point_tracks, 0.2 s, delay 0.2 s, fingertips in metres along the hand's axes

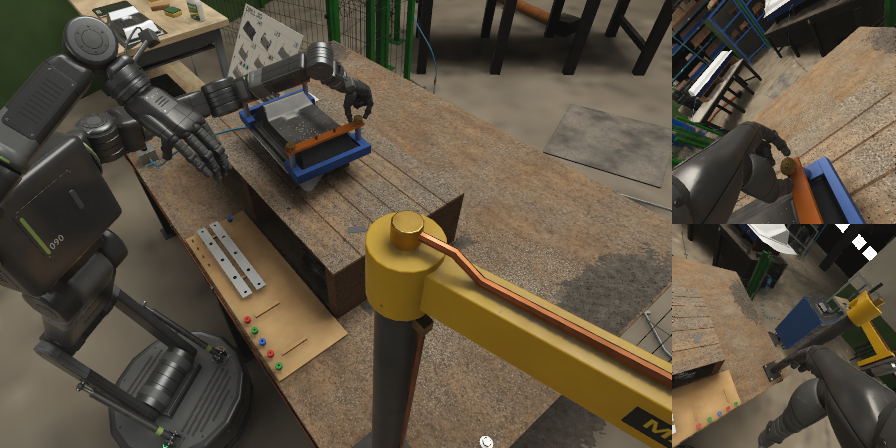R -246 -112 747, 5 69 72, 94 21 -26, 96, tips 15 -12 123, 21 106 124, 4 106 125, -13 107 122, -28 104 102. L 63 -314 1249, 5 68 73, -82 44 -36, 16, tips 8 -26 125, 22 -70 125, 6 -44 74, -10 -41 65, -21 -40 59. Base. Camera 1090, -5 -69 -73
0: (171.9, 97.1, 0.660)
1: (166.4, 153.5, 0.762)
2: (223.2, 164.9, 0.732)
3 thumb: (0.015, -0.012, 0.123)
4 index: (0.021, 0.106, 0.124)
5 middle: (0.004, 0.106, 0.125)
6 ring: (-0.013, 0.107, 0.122)
7 little: (-0.028, 0.104, 0.102)
10: (356.3, 77.1, 1.161)
11: (351.7, 117.6, 1.242)
12: (361.6, 113.2, 1.255)
13 thumb: (0.008, -0.026, 0.125)
14 index: (0.022, -0.070, 0.125)
15 middle: (0.006, -0.044, 0.074)
16 ring: (-0.010, -0.041, 0.065)
17 little: (-0.021, -0.040, 0.059)
base: (0.000, 0.000, 0.000)

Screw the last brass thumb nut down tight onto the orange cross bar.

0: (172.1, 97.2, 0.660)
1: (166.6, 153.5, 0.762)
2: (223.4, 164.9, 0.732)
10: (356.3, 77.0, 1.161)
11: (353.1, 117.0, 1.244)
12: (360.3, 113.8, 1.254)
13 thumb: (0.016, -0.033, 0.124)
14 index: (0.015, -0.062, 0.124)
15 middle: (0.006, -0.044, 0.073)
